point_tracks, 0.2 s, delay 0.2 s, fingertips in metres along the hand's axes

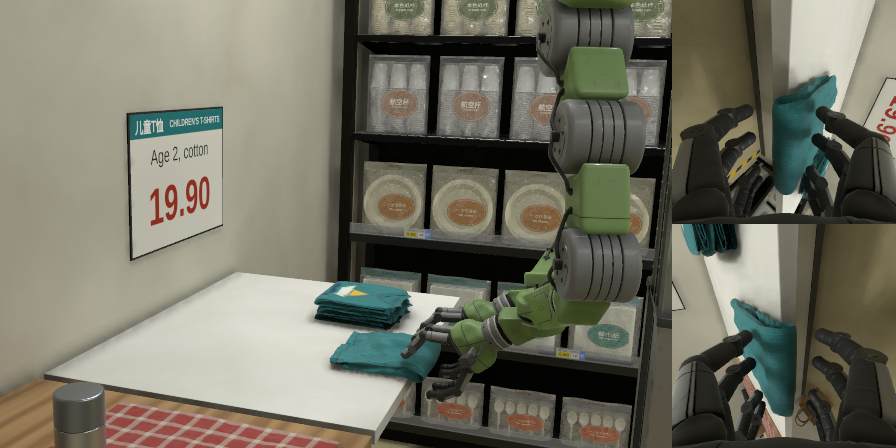R 194 251 1537, -82 52 24, 53 85 -2, 69, tips 18 -43 147, 18 43 147, -18 42 147, -18 -43 147. L 162 270 1438, -74 48 47, -53 -85 2, 69, tips 18 43 146, 18 -42 147, -18 -42 147, -18 43 147. Base. Camera 544, 3 -98 -19
0: (485.6, 320.3, 1.508)
1: (421.0, 330.8, 1.538)
2: (445.2, 369.2, 1.536)
3 thumb: (0.018, -0.043, 0.147)
4 index: (0.018, 0.043, 0.147)
5 middle: (-0.018, 0.042, 0.147)
6 ring: (-0.018, -0.043, 0.147)
10: (476.1, 342.2, 1.382)
11: (409.6, 348.2, 1.439)
12: (435.4, 389.2, 1.437)
13 thumb: (0.018, 0.043, 0.146)
14 index: (0.018, -0.042, 0.147)
15 middle: (-0.018, -0.042, 0.147)
16 ring: (-0.018, 0.043, 0.147)
base: (0.000, 0.000, 0.000)

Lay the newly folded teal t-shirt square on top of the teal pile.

0: (476.8, 319.3, 1.513)
1: (412.6, 329.9, 1.543)
2: (436.7, 368.2, 1.541)
3 thumb: (0.019, -0.042, 0.147)
4 index: (0.018, 0.042, 0.147)
10: (466.1, 341.2, 1.387)
11: (400.2, 347.2, 1.444)
12: (426.0, 388.2, 1.442)
13 thumb: (0.018, 0.042, 0.147)
14 index: (0.018, -0.043, 0.147)
15 middle: (-0.018, -0.043, 0.147)
